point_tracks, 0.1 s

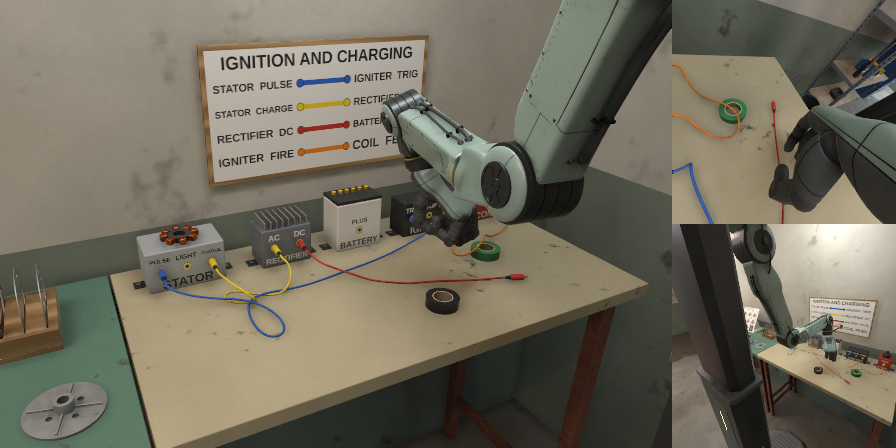R 199 31 1080, -16 80 58, 86 41 -32, 12, tips 23 34 129, 23 79 130, 7 52 89, -13 48 79. Base. Camera 562, 1 -91 -42
0: (454.8, 187.5, 1.010)
1: (429.5, 235.3, 1.085)
2: (444.7, 242.1, 1.075)
3: (0.023, 0.034, 0.129)
4: (0.023, 0.079, 0.130)
5: (0.007, 0.052, 0.089)
6: (-0.013, 0.048, 0.079)
base: (0.000, 0.000, 0.000)

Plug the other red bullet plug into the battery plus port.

0: (484.2, 192.1, 1.003)
1: (462.9, 239.1, 1.084)
2: (477.4, 246.8, 1.068)
3: (0.023, 0.034, 0.128)
4: (0.023, 0.078, 0.130)
6: (-0.013, 0.048, 0.080)
